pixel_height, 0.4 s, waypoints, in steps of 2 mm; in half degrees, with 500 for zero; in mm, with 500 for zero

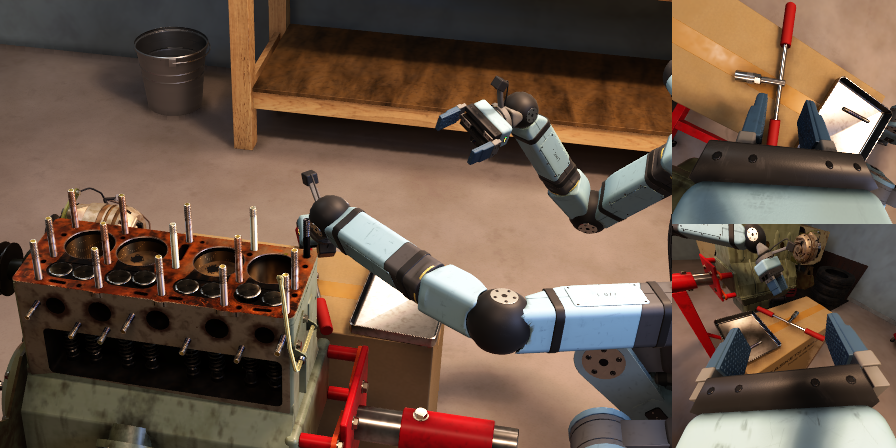R 267 1117 1989, -80 7 -60, -59 -33 74, 94. L -12 1223 1773, -12 74 66, 99 0 17, 40. Camera 2032, 1 56 83, 100 -2 0

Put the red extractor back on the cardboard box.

R458138458 L316285342500501499494
